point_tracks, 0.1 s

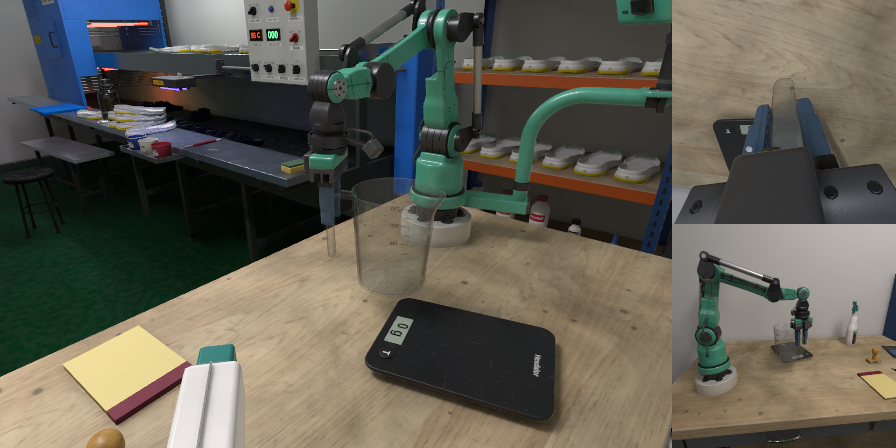R -8 -18 646, 2 91 40, 27 -39 88, 22. Camera 396, -3 -92 -40
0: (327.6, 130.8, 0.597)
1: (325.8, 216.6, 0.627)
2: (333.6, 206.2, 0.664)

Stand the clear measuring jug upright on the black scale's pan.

0: (355.6, 134.2, 0.572)
1: (354.0, 220.3, 0.612)
2: (359.1, 215.3, 0.628)
